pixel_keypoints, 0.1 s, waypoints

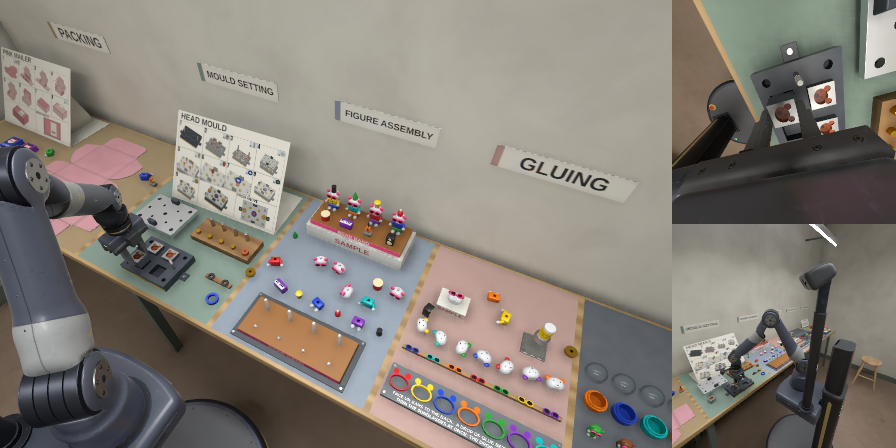R -569 91 1095, 0 68 74, 46 -65 60, 36. Base. Camera 1736, 0 -67 -74

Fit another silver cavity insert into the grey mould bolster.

R285505501300550511306543492 B500500500
